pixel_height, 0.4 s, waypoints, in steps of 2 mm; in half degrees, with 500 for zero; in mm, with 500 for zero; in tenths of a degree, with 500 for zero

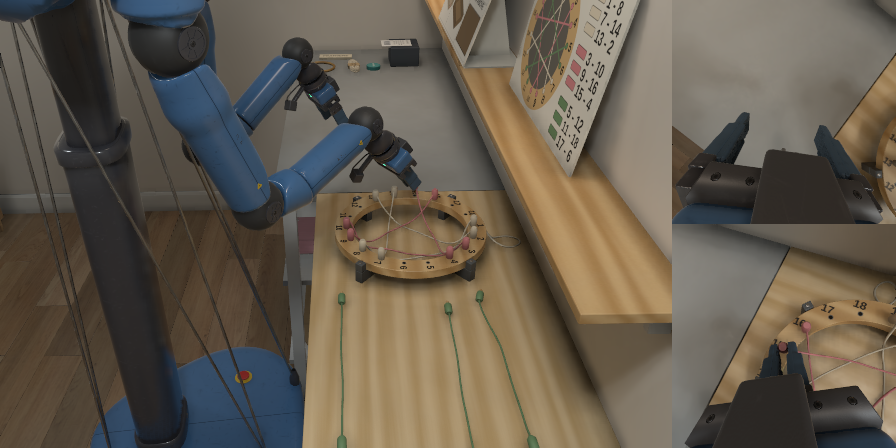R 161 729 1345, 50 80 33, 55 0 -83, 13. L -14 675 1588, 40 89 24, 47 3 -88, 94. Base. Camera 1578, -1 53 85, 100 2 0

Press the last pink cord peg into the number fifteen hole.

R411181424500500500487 L335120452 B500500500
